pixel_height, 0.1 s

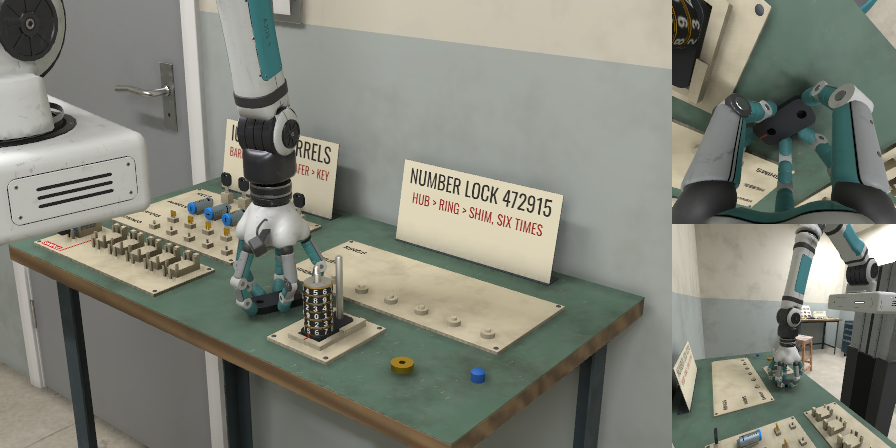R -98 584 1250, 0 100 0, -47 0 88, 38, tips 0 -27 147, 43 -13 146, 14 23 145, -14 23 145, -43 -14 146. Base. Camera 593, -1 35 94, 100 1 0

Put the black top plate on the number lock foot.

R275290017500500500485t500516493i478506493m492483492r508483491l521506493 B500500500
